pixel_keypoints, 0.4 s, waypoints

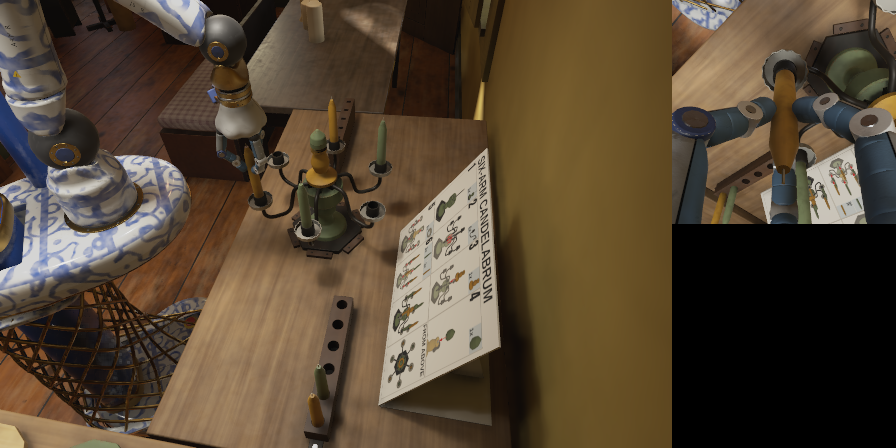R -168 -118 874, 4 66 75, 98 -16 9, 13, tips 0 -15 145, 13 8 145, -12 7 145. Base. Camera 1551, -5 -69 -72

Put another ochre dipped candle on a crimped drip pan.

R405345516412421515421419514t500509496i487493492m514494493 B500500500
